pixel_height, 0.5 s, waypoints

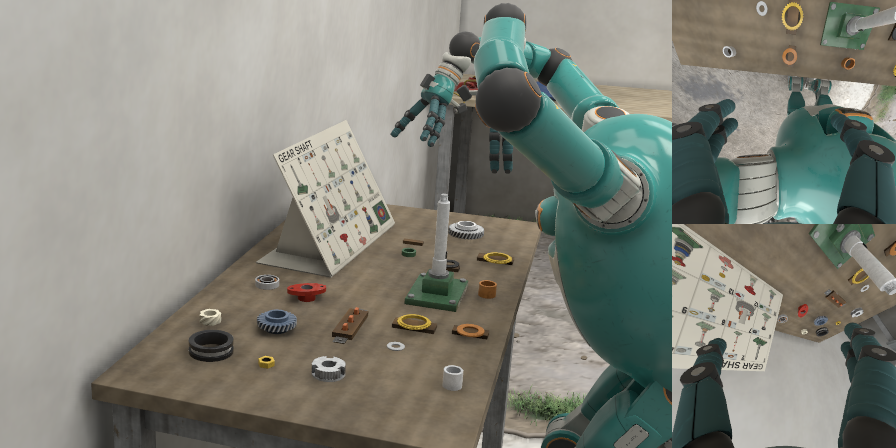R 188 460 2015, -49 80 -34, 42 -12 -90, 126, tips 0 -75 146, 12 74 147, -12 74 147. L 318 400 1601, 8 100 -4, 26 2 97, 106, tips 0 63 146, 12 -61 147, -12 -61 147. Camera 766, 1 32 95, 100 -3 0

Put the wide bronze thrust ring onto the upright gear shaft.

R421166218502462500500t500500500i500500500m500500500 L491210259491488478473t500488500i500514500m500514500
